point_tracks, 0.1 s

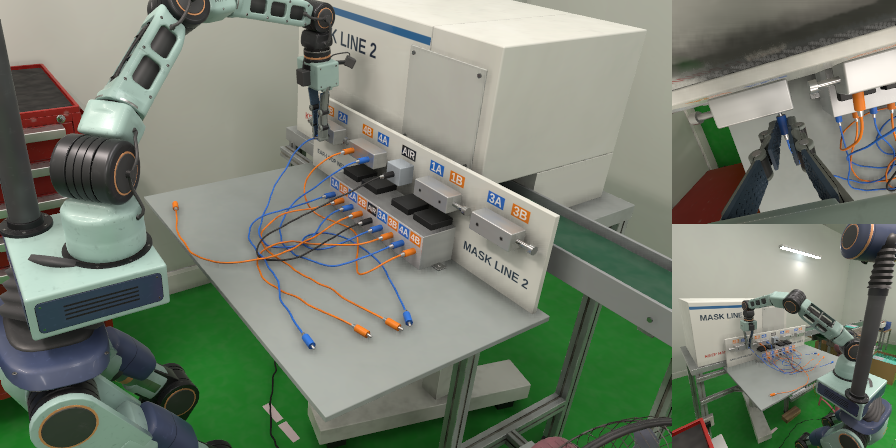R -39 -231 1551, 2 85 52, 55 42 -72, 12. Base. Camera 696, 5 -88 -48
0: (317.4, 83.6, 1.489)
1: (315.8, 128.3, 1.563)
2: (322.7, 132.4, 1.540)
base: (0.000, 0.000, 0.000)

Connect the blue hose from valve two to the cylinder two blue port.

0: (323.0, 82.3, 1.496)
1: (323.9, 127.1, 1.568)
2: (328.2, 129.6, 1.553)
